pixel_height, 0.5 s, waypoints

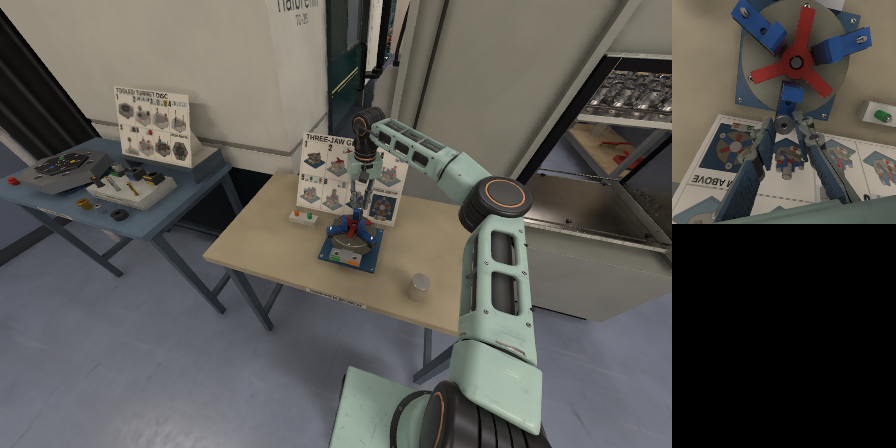R 85 524 592, 0 100 0, -99 0 -16, 26. Base. Head 17 47. Camera 659, 0 73 69, 100 0 0

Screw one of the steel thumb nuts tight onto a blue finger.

R359203135500630500474 B500500500
